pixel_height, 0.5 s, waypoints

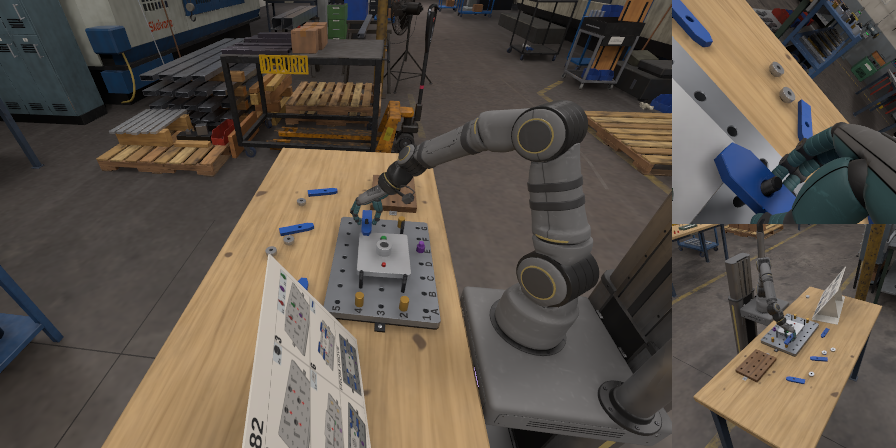R 81 565 742, 0 100 1, -99 0 11, 29, tips 13 18 105, 18 60 105, 4 60 106. Base. Camera 633, -1 61 79, 100 1 0

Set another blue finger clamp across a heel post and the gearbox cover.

R366220068500500500514t500493500i500507500m500507500 B500500500
